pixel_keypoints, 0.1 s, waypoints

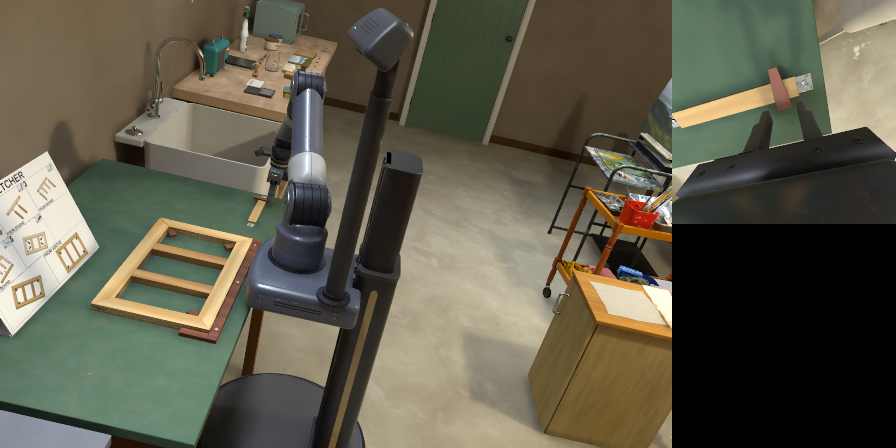R -231 -101 2208, -27 85 46, 10 -45 89, 37. Base. Camera 1002, 20 -87 -46

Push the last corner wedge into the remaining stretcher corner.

R442415502433464502436455502 B500500500
